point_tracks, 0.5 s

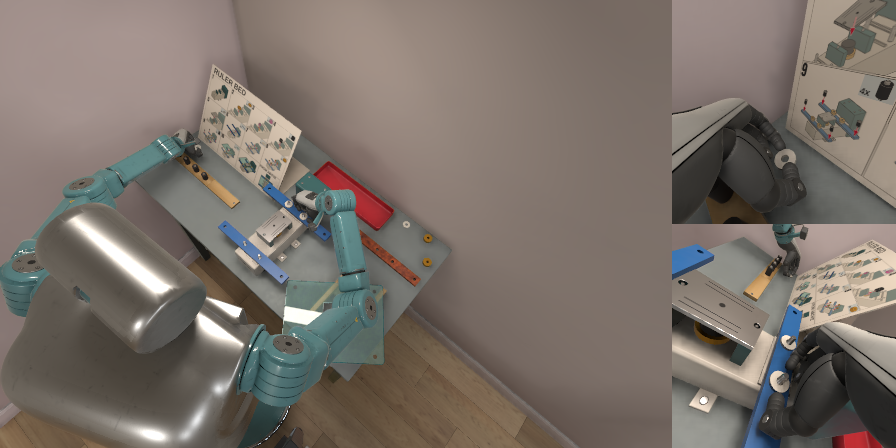R -100 -24 1170, -17 52 84, -63 -71 31, 21, tips 17 22 107, 17 72 108, 6 44 74. L -499 -275 1351, 31 23 92, 47 80 -36, 10, tips 18 -28 107, 18 -64 108, 6 -44 71. Base. Camera 1120, 7 -44 -90
0: (307.2, 193.1, 1.070)
1: (307.0, 220.0, 1.164)
2: (299.2, 210.8, 1.177)
3: (0.017, 0.022, 0.107)
4: (0.017, 0.072, 0.108)
5: (0.006, 0.044, 0.074)
10: (174.3, 132.3, 1.240)
11: (199.1, 150.5, 1.345)
12: (196.3, 144.4, 1.356)
13: (0.018, -0.028, 0.107)
14: (0.018, -0.064, 0.108)
15: (0.006, -0.044, 0.071)
base: (0.000, 0.000, 0.000)

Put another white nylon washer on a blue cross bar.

0: (313.4, 187.0, 1.022)
1: (309.6, 215.7, 1.115)
2: (304.2, 204.6, 1.131)
10: (172.7, 131.5, 1.234)
11: (197.2, 148.8, 1.341)
12: (195.4, 144.8, 1.348)
13: (0.018, -0.032, 0.105)
14: (0.019, -0.058, 0.105)
15: (0.006, -0.044, 0.066)
